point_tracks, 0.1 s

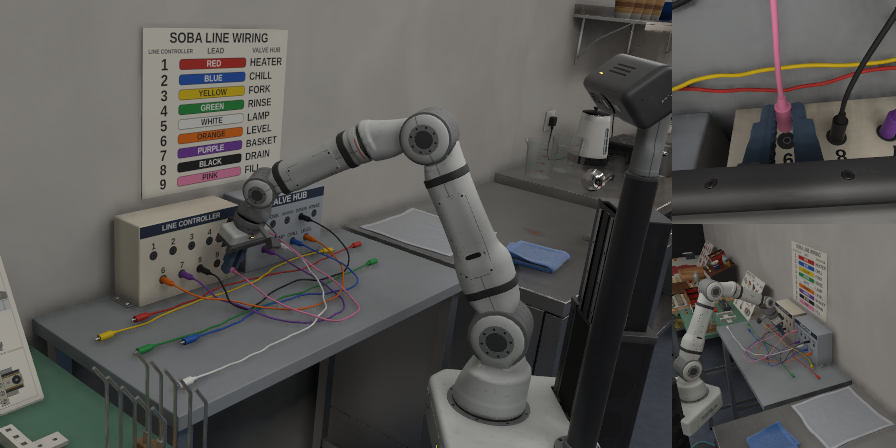R -237 95 1627, -38 76 52, -65 18 -74, 13. Base. Camera 681, 9 -94 -32
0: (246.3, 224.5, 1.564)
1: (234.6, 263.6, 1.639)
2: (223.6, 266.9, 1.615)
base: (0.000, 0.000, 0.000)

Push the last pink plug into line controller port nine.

0: (242.2, 222.9, 1.572)
1: (228.9, 262.6, 1.643)
2: (222.1, 264.6, 1.628)
base: (0.000, 0.000, 0.001)
